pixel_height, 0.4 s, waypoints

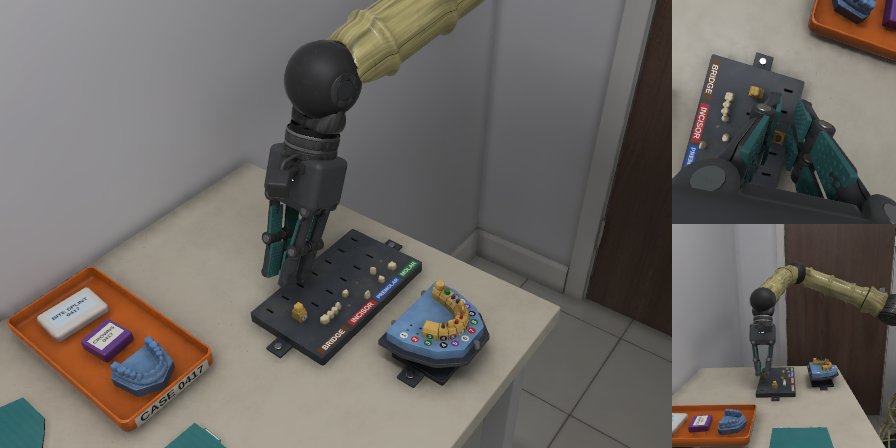R -93 571 626, -25 92 -29, -76 0 65, 15. Base. Camera 635, -4 63 77, 100 6 0

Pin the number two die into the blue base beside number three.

R300236121500538500494 B500500500
